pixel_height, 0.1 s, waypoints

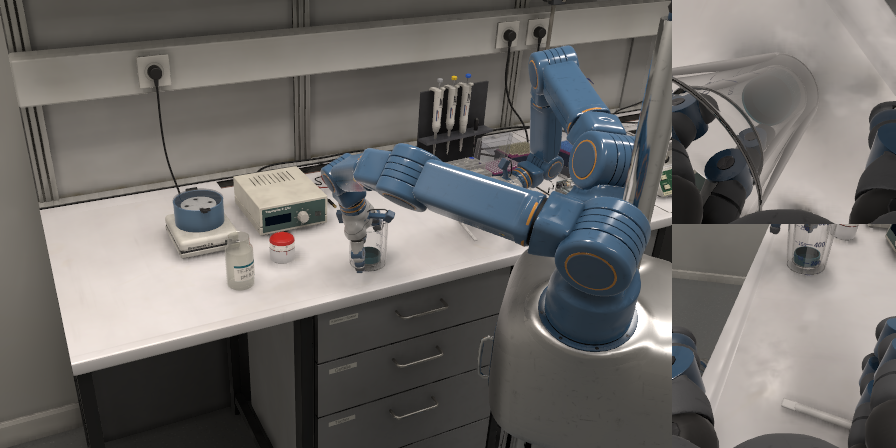R 369 777 1607, -81 34 -47, -50 0 87, 115, tips 0 -72 116, 15 70 118, -15 71 118. L 77 802 1463, 27 91 31, -23 37 -90, 81, tips 0 70 116, 15 -52 117, -17 -16 121. Camera 882, 0 46 89, 100 -1 0

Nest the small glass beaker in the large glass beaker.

R480205105501500501500t500500500i500501500m500499499 L365242075500500500501t500500500i505494499m495505498
